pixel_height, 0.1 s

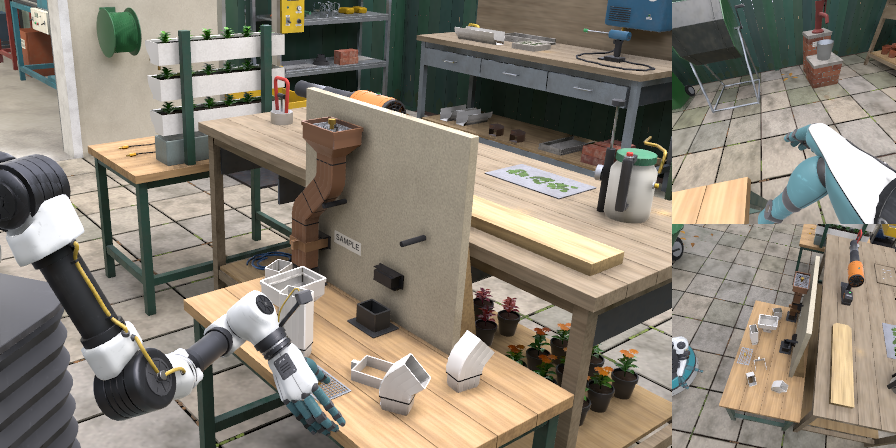R 11 837 1212, 61 75 26, 21 16 -96, 96, tips 15 -12 123, 21 106 124, 4 106 125, -13 107 122, -28 104 102. Base. Camera 1059, 1 37 93, 100 -2 0

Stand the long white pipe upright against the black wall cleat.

R330392233492485503500
